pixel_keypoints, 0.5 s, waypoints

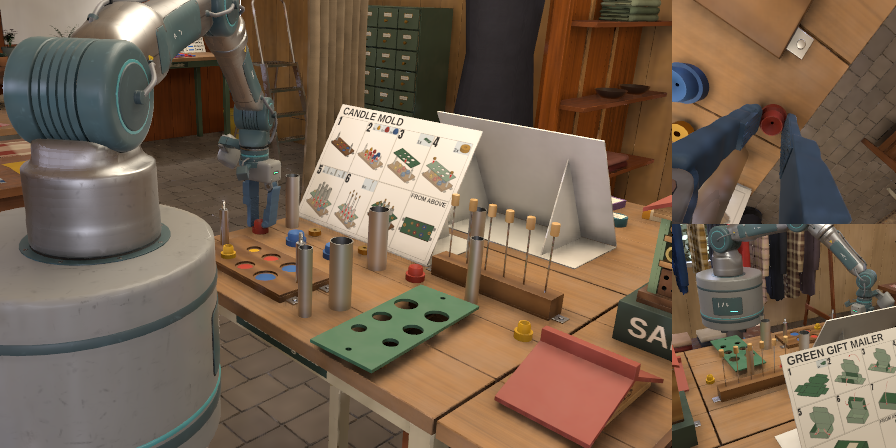R -187 -8 1508, -3 95 32, -85 -20 49, 29. Base. Camera 522, 3 -94 -33

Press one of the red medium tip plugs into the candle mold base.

R418413498422490502416487493 B500500500
